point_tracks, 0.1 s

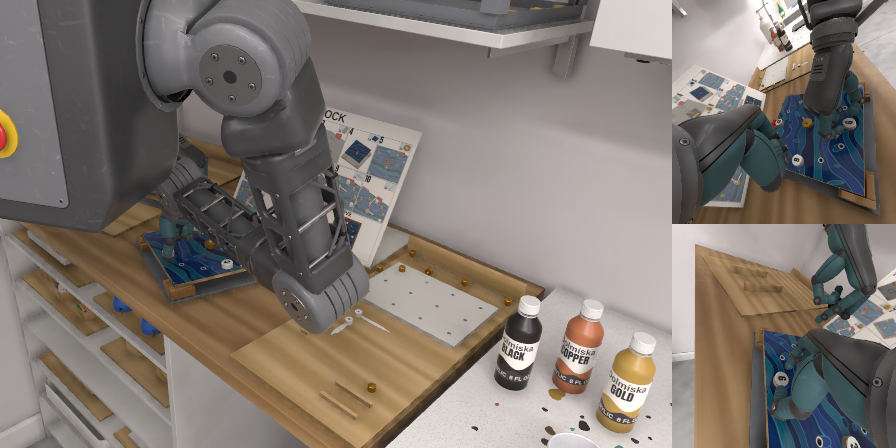R -328 56 1146, -22 88 43, -8 -45 89, 17, tips 17 24 107, 18 68 108, 6 44 65, -10 42 57. L -316 -56 1224, -6 89 45, -95 -18 24, 0, tips 21 -44 80, 17 -47 124, 7 -44 74, -10 -40 66. Base. Camera 1522, 6 -89 -45
0: (175.2, 196.7, 1.095)
1: (167.5, 255.8, 1.130)
2: (170.8, 246.4, 1.163)
3: (0.017, 0.024, 0.107)
4: (0.018, 0.068, 0.108)
5: (0.006, 0.044, 0.065)
6: (-0.010, 0.042, 0.057)
10: (182.2, 142.2, 1.170)
11: (181.3, 195.6, 1.226)
12: (189.7, 197.2, 1.222)
13: (0.021, -0.044, 0.080)
14: (0.017, -0.047, 0.124)
15: (0.007, -0.044, 0.074)
16: (-0.010, -0.040, 0.066)
base: (0.000, 0.000, 0.000)

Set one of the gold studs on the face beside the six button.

0: (177.7, 182.8, 1.082)
1: (169.8, 243.2, 1.117)
2: (173.3, 233.7, 1.151)
3: (0.017, 0.023, 0.107)
4: (0.017, 0.071, 0.107)
5: (0.006, 0.043, 0.071)
6: (-0.010, 0.040, 0.064)
10: (182.2, 142.0, 1.170)
11: (181.3, 195.4, 1.226)
12: (189.7, 197.1, 1.222)
14: (0.017, -0.047, 0.125)
16: (-0.010, -0.040, 0.067)
